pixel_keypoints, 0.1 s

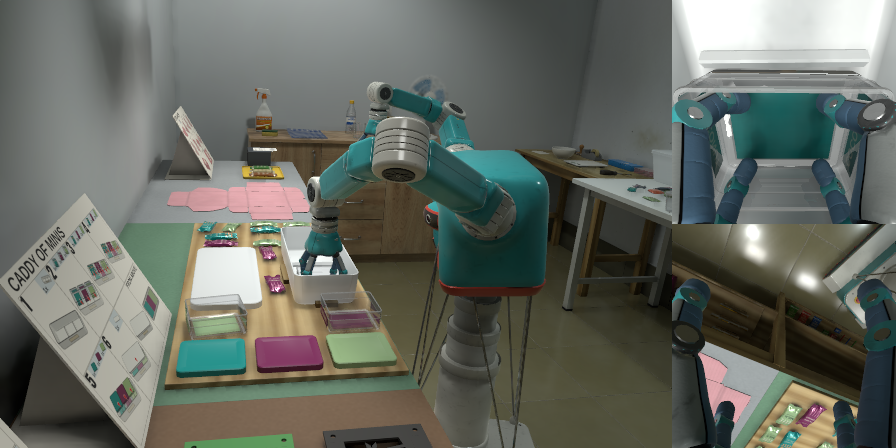R 133 -232 1884, -6 95 30, -12 29 -95, 126, tips 0 -73 123, 72 0 123, 0 72 123, -72 0 123. L -32 133 1260, -5 95 30, 57 -22 79, 67, tips 0 40 124, 41 0 123, 0 -41 124, -42 0 123. Base. Camera 1323, 5 -95 -30

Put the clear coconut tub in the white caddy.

R540345500 L486493489490564477479572504t500479493i467500488m500533488r533500489 B500500500
